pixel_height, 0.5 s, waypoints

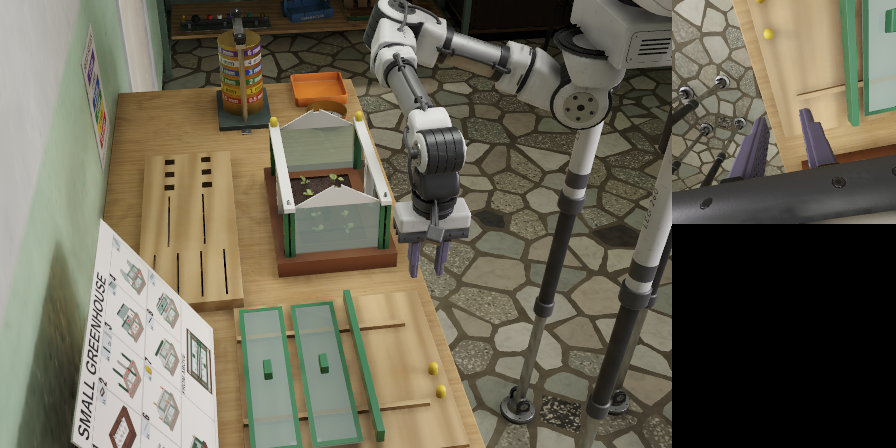R 157 847 990, 0 100 0, -99 0 -15, 32. Base. Camera 1013, 1 61 79, 100 -1 0

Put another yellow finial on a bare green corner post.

R437333097499500500500
